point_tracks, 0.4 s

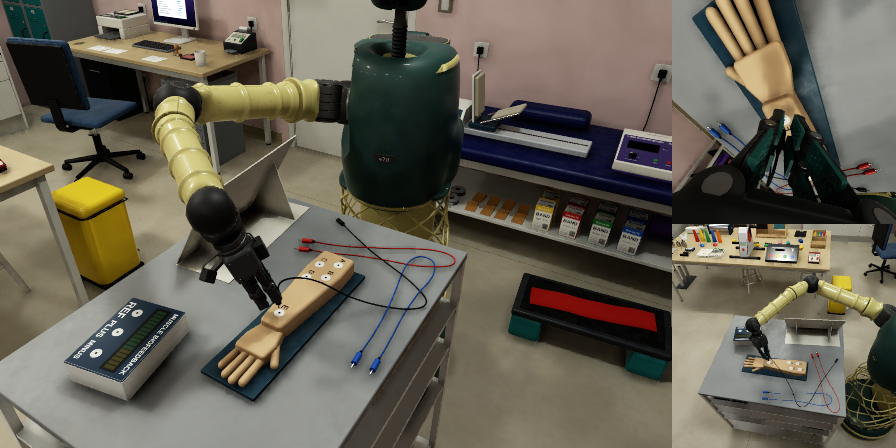R -142 144 1045, 34 72 60, -32 -51 80, 12. Base. Camera 800, -1 -84 -54
0: (238.8, 253.4, 0.973)
1: (267.2, 298.8, 1.032)
2: (263.8, 289.1, 1.057)
base: (0.000, 0.000, 0.000)

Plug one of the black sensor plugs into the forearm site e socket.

0: (239.2, 257.8, 0.978)
1: (266.8, 300.9, 1.042)
2: (264.7, 294.8, 1.058)
